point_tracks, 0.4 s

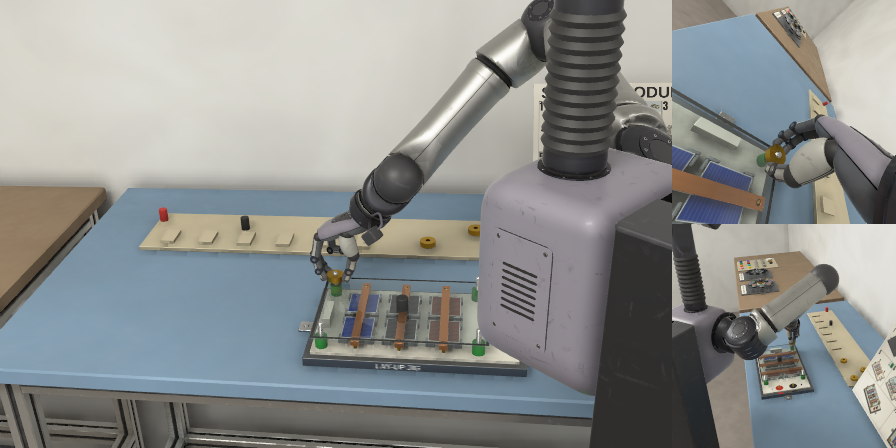R -1 78 1267, 2 89 46, -89 -20 41, 19, tips 12 23 104, 21 55 105, 4 55 104, -9 34 53. Base. Camera 694, -5 -89 -45
0: (333.3, 203.6, 1.211)
1: (345.8, 275.6, 1.259)
2: (323.5, 270.0, 1.275)
3: (0.012, 0.023, 0.104)
4: (0.021, 0.055, 0.105)
5: (0.004, 0.055, 0.104)
6: (-0.009, 0.034, 0.053)
base: (0.000, 0.000, 0.000)

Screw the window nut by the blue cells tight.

0: (330.1, 203.8, 1.210)
1: (334.2, 276.4, 1.256)
2: (333.7, 268.1, 1.278)
3: (0.015, 0.043, 0.098)
4: (0.018, 0.044, 0.102)
5: (0.004, 0.046, 0.101)
6: (-0.009, 0.034, 0.050)
